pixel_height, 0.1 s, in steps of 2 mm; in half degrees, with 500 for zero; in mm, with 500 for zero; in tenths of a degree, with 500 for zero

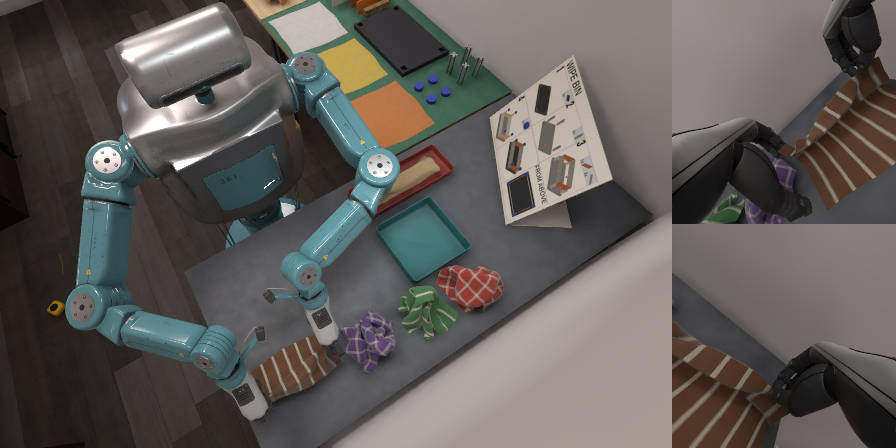R -212 927 6, 0 100 0, 43 0 -90, 0, tips 16 45 122, 22 57 125, 4 54 123. L -70 920 149, 0 100 0, -49 0 87, 70, tips 15 -4 125, 21 -89 126, 4 -89 125. Base. Camera 1781, -4 90 44, 100 5 0

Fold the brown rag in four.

R263407426499494500500t502518491i498486494m501497499 L324334429500496500499t500501500i500500500m500499500 B500500500
